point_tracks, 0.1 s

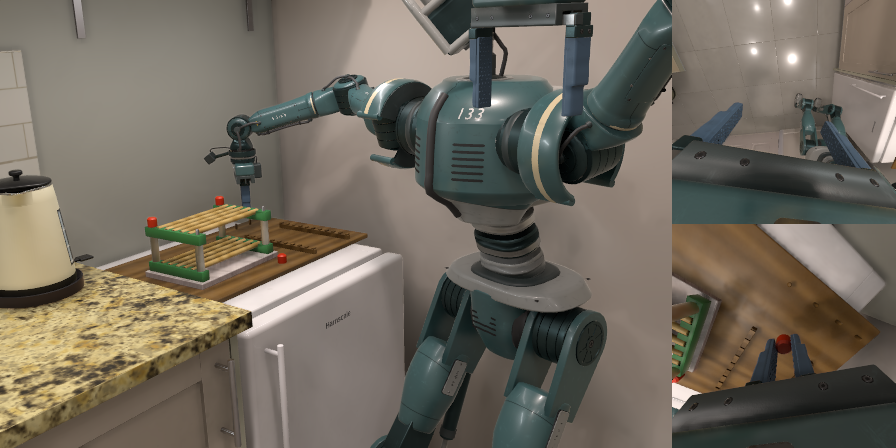R -235 -45 1863, 4 96 27, -19 -26 95, 20. L 194 -129 733, 4 96 27, -56 -20 81, 110. Base. Camera 535, -4 -96 -27
0: (242.0, 160.7, 1.830)
1: (245.9, 207.6, 1.844)
2: (244.8, 204.0, 1.882)
10: (527.1, -24.0, 0.701)
11: (478.0, 95.1, 0.786)
12: (575.5, 102.7, 0.681)
base: (0.000, 0.000, 0.000)

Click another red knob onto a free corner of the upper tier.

0: (244.5, 153.4, 1.783)
1: (248.3, 201.1, 1.801)
2: (247.4, 198.5, 1.829)
10: (527.5, -24.2, 0.701)
11: (478.3, 94.9, 0.786)
12: (575.8, 102.6, 0.681)
